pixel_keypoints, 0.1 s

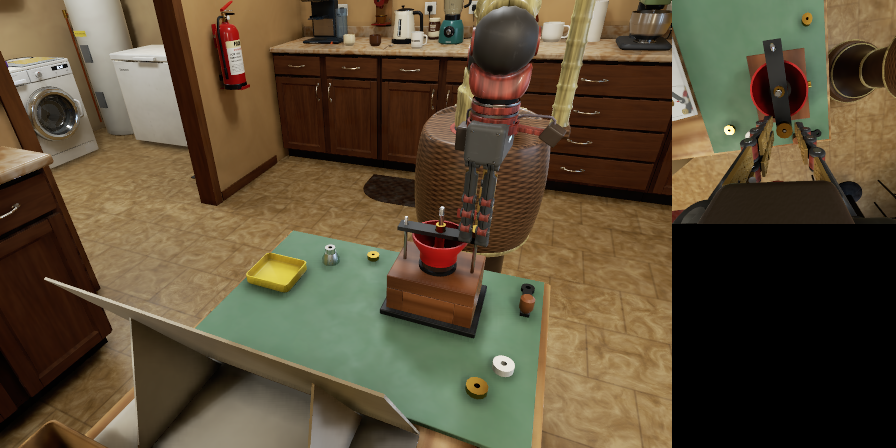R 230 2 697, 5 85 52, 50 -47 73, 35. Camera 1399, -5 -86 -51

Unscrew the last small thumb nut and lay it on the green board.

R650397501629508512652494488
